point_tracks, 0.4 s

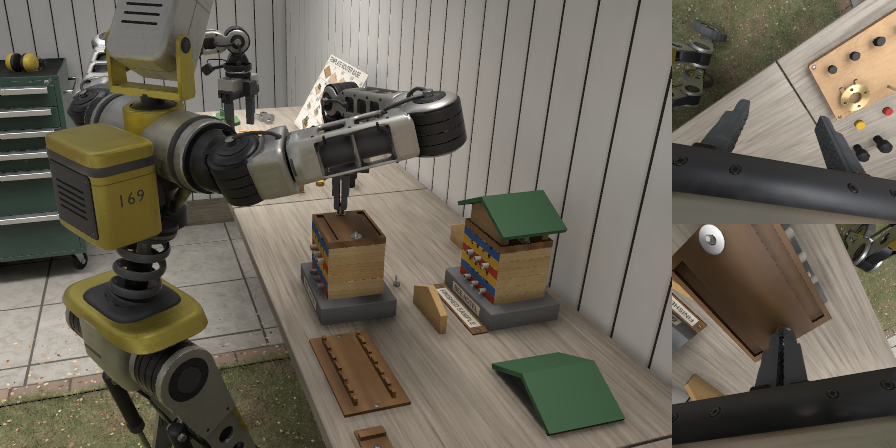R 9 -42 1269, -1 91 41, -99 -5 9, 3. L -245 -259 1633, -1 91 41, 48 -35 80, 74. Base. Camera 666, 1 -91 -41
0: (340.5, 144.1, 1.220)
1: (345.4, 202.2, 1.268)
2: (333.8, 201.6, 1.270)
10: (237.4, 75.3, 1.584)
11: (250.3, 118.2, 1.671)
12: (228.5, 126.5, 1.595)
base: (0.000, 0.000, 0.000)

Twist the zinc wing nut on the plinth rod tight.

0: (340.9, 143.9, 1.221)
1: (343.4, 203.6, 1.262)
2: (336.2, 199.9, 1.279)
10: (237.2, 75.3, 1.584)
11: (250.2, 118.3, 1.671)
12: (228.4, 126.5, 1.596)
